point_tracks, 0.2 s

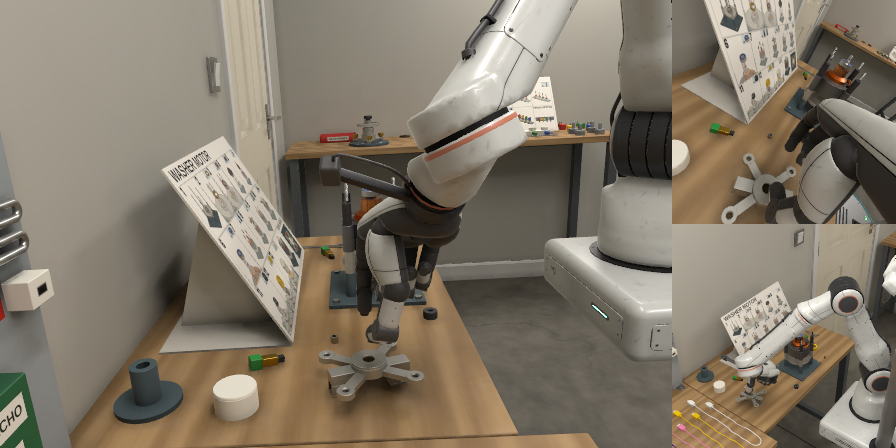R 41 125 652, -15 96 25, -10 -27 96, 33, tips 22 28 161, 22 104 162, 9 62 106, -14 57 94, -30 55 85. Base. Camera 1165, -6 -96 -27
0: (384.9, 231.4, 0.622)
1: (371.8, 333.3, 0.626)
2: (364.7, 313.9, 0.677)
3: (0.022, 0.028, 0.161)
4: (0.022, 0.104, 0.162)
5: (0.009, 0.062, 0.106)
6: (-0.014, 0.057, 0.094)
7: (-0.030, 0.055, 0.085)
base: (0.000, 0.000, 0.000)

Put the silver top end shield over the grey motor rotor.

0: (384.7, 245.9, 0.610)
1: (376.7, 350.7, 0.612)
2: (364.2, 330.4, 0.662)
3: (0.022, 0.029, 0.161)
4: (0.022, 0.105, 0.163)
6: (-0.014, 0.057, 0.093)
